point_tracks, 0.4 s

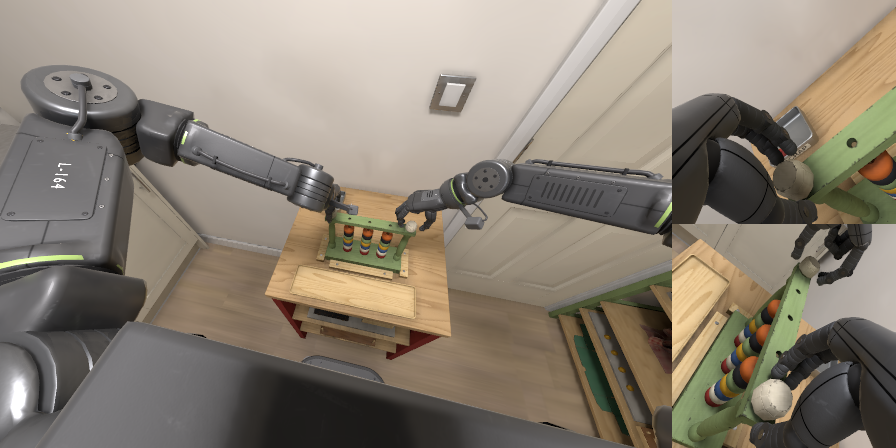R 193 2 566, 2 59 81, -93 -28 22, 36, tips 13 15 105, 20 64 106, 5 64 106, -9 34 55, -18 33 50. L -10 -33 590, 0 59 81, -22 79 -57, 37, tips 12 -14 105, 20 -63 106, 6 -64 105, -8 -34 56, -18 -33 49. Base. Head 12 54. Camera 1468, 0 -58 -81
0: (426.3, 190.1, 0.469)
1: (422.8, 226.8, 0.560)
2: (400.3, 220.5, 0.573)
3: (0.013, 0.015, 0.105)
4: (0.020, 0.064, 0.106)
5: (0.005, 0.064, 0.106)
6: (-0.009, 0.034, 0.055)
7: (-0.018, 0.033, 0.050)
10: (330.1, 176.2, 0.493)
11: (328.5, 218.9, 0.574)
12: (333.4, 202.6, 0.606)
13: (0.012, -0.014, 0.105)
14: (0.020, -0.063, 0.106)
15: (0.006, -0.064, 0.105)
16: (-0.008, -0.034, 0.056)
17: (-0.018, -0.033, 0.049)
base: (0.000, 0.000, 0.000)
head: (0.210, 0.944)

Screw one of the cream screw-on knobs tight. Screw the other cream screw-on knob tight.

0: (426.9, 190.7, 0.468)
1: (419.2, 219.5, 0.574)
2: (402.6, 228.9, 0.557)
10: (330.7, 176.4, 0.494)
11: (338.1, 217.4, 0.578)
12: (324.7, 204.5, 0.604)
13: (0.012, -0.015, 0.105)
